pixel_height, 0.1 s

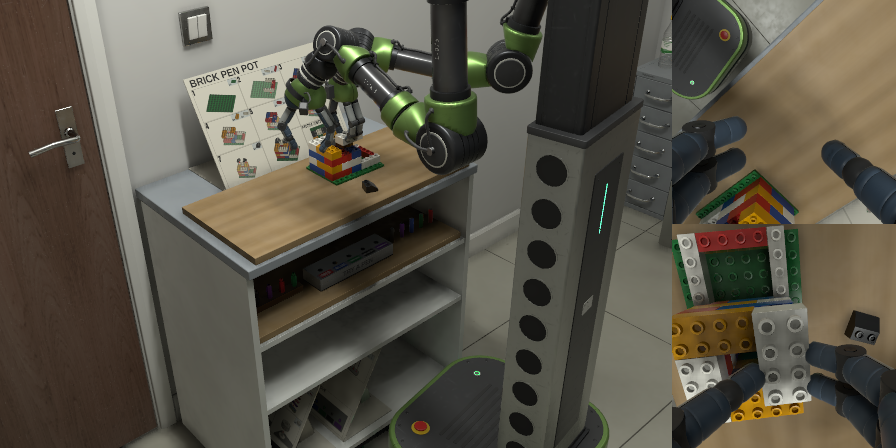R -4 795 1767, 5 100 -5, 63 -7 -78, 25, tips 0 -20 144, 12 22 146, -12 22 146. L -86 725 1561, 0 100 0, -99 0 11, 49, tips 0 34 145, 12 -32 146, -12 -32 146. Base. Camera 930, -2 51 86, 100 3 0

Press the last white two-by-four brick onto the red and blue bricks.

R344132136500500500485t500530485i500474489m500474489 L308143206500500500499t500499500i500500500m500500500 B500500500
